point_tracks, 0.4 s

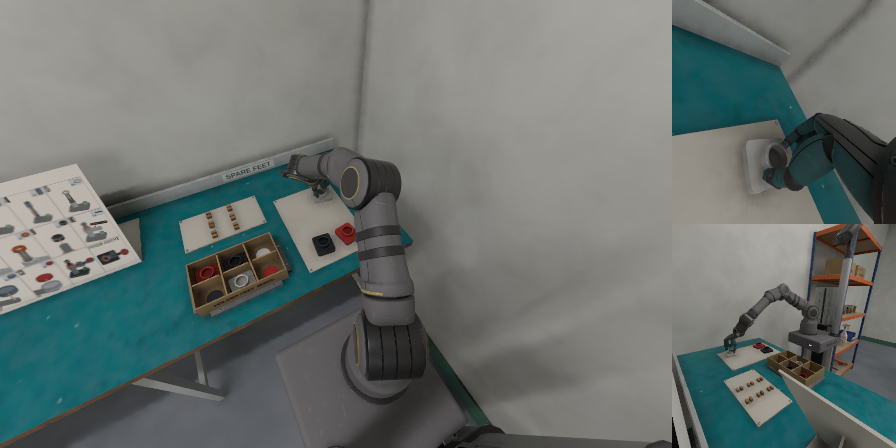R -53 -116 916, 1 61 79, 54 -67 51, 19, tips 13 17 104, 12 61 105, 5 37 58. Base. Camera 1484, 0 -61 -79
0: (318.3, 163.7, 0.821)
1: (317.0, 193.9, 0.906)
2: (323.3, 187.2, 0.926)
3: (0.013, 0.017, 0.104)
4: (0.012, 0.061, 0.105)
5: (0.005, 0.037, 0.058)
base: (0.000, 0.000, 0.000)

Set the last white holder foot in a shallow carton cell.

0: (318.0, 160.0, 0.810)
1: (318.0, 189.6, 0.898)
2: (321.9, 185.4, 0.911)
3: (0.014, 0.035, 0.099)
4: (0.015, 0.042, 0.100)
5: (0.005, 0.037, 0.055)
